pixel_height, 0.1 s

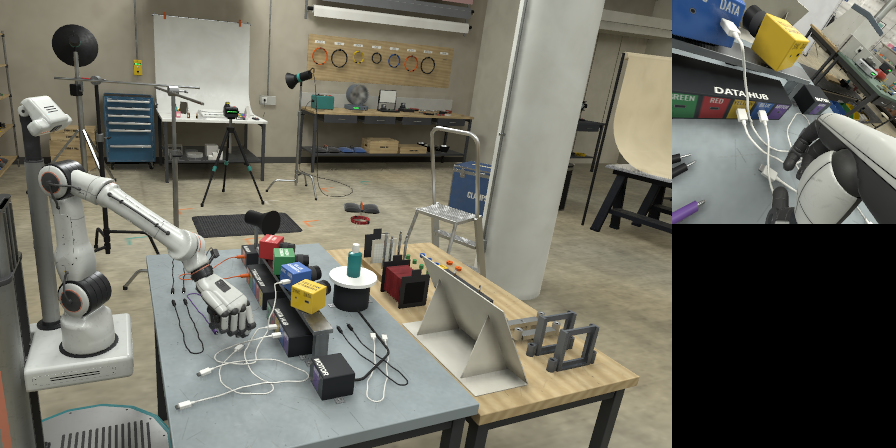R -249 790 1295, 0 100 0, 92 0 -39, 14, tips 24 41 155, 25 92 156, 9 62 105, -14 57 94, -30 55 84. Base. Camera 836, 2 31 95, 100 -8 0

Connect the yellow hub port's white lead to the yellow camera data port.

R230340037499500499499t500500499i500500500m500500500r500500500l500500500 B500500500
